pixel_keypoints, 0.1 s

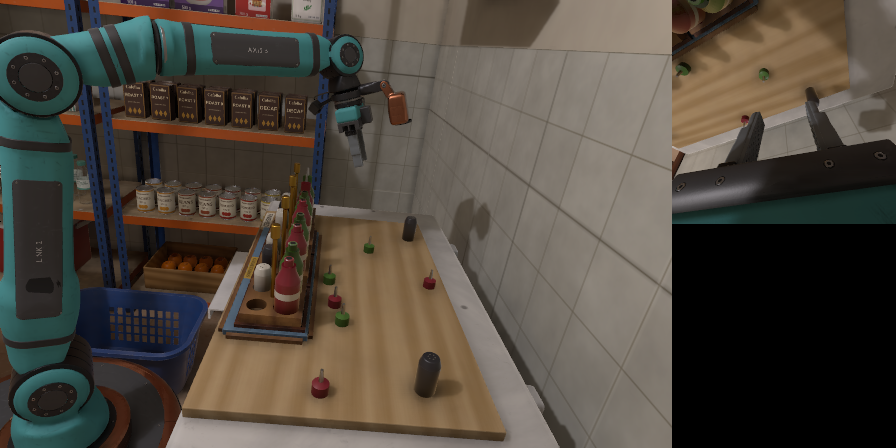R 56 -152 987, 22 92 33, 20 -37 91, 50. Camera 472, 9 -91 -39

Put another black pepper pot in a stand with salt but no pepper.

R542354533552434535552422533
